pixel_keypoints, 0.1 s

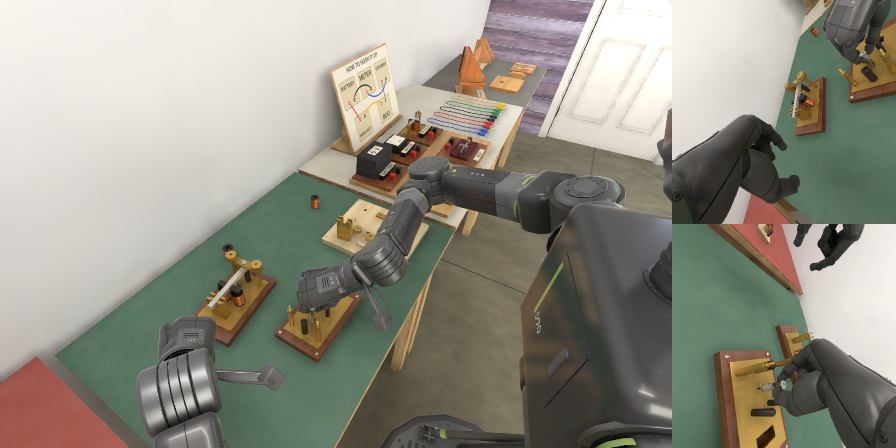R -50 182 757, -18 49 85, -97 7 -25, 0, tips 16 36 124, 17 58 125, 7 45 63, -10 43 56, -22 42 51. L -227 224 576, -33 65 69, 15 76 -64, 25, tips 15 -19 124, 15 -74 125, 6 -44 75, -10 -40 66, -21 -39 60. Base. Camera 713, 0 -75 -66

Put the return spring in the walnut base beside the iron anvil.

R484598505480625503474627506t501510497i501490497r500500500l500500500 L366654500360725497363680503t500500500i500500500m500500499r500500500l500500500 B500500500
